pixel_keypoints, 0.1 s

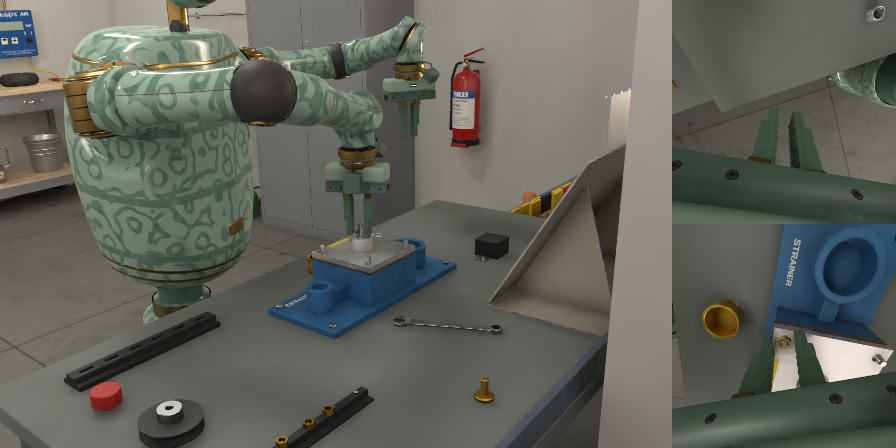R 43 7 1244, 4 95 31, 96 5 -27, 22. L 169 -213 1536, 4 95 31, -96 12 -25, 13. Base. Camera 491, -4 -95 -31

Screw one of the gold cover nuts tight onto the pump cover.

R520411500511506492533502507 L571282500 B500500500
